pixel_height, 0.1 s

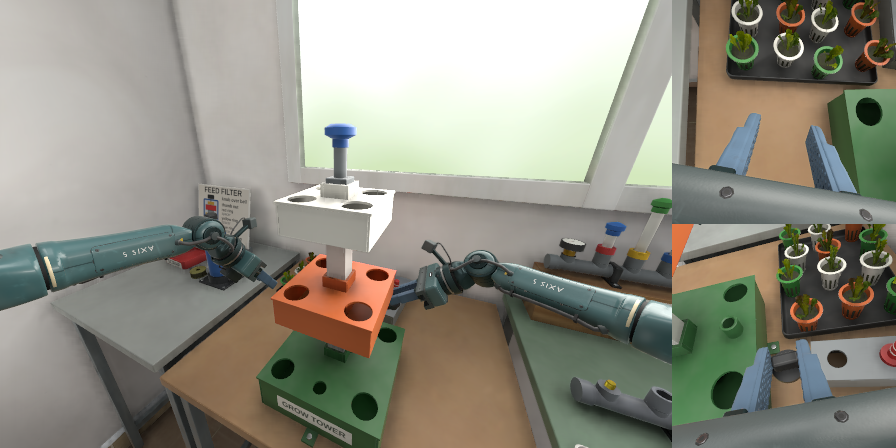R 149 373 493, -75 57 33, 40 0 92, 25. L -183 344 522, 37 81 45, 77 0 -63, 46. Base. Head 0 20. Camera 502, 0 34 94, 100 0 0

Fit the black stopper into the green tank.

R407301147500499500475 L264279157500500500500 B500500500 E500500
